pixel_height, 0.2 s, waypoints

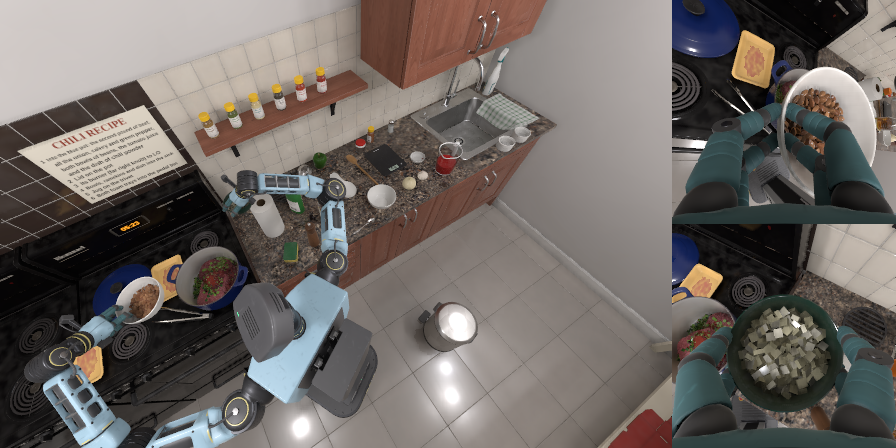R -447 838 643, -50 82 28, 50 1 87, 103, tips 19 -59 132, 19 61 131, -19 57 132, -19 -55 132. L -745 838 210, -3 72 70, 67 -50 55, 0, tips 19 7 130, 19 -9 130, -19 -10 129, -19 3 130. Base. Camera 1186, -6 85 53, 100 7 0

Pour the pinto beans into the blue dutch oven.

R237201350500500500485t498534502i503444497m503453498r503540498 L121314348501500499501t501474482i499536473m499530481r499471480 B500500501
